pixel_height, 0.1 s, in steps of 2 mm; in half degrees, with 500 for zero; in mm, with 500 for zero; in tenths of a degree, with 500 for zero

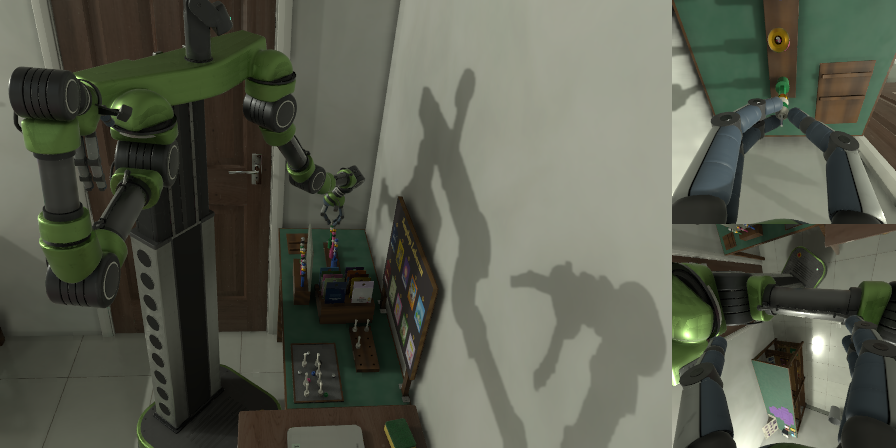R -393 497 909, 1 90 43, 7 42 -90, 126, tips 0 -75 146, 12 74 147, -12 74 147. L 105 1297 1915, 1 100 0, -100 1 0, 6, tips 0 13 146, 12 -10 147, -12 -11 147. Base. Camera 2165, 5 56 82, 100 -9 0

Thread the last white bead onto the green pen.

R101150834500500500500 L331220434500500500505t500503500i500496500m500497500 B500500500
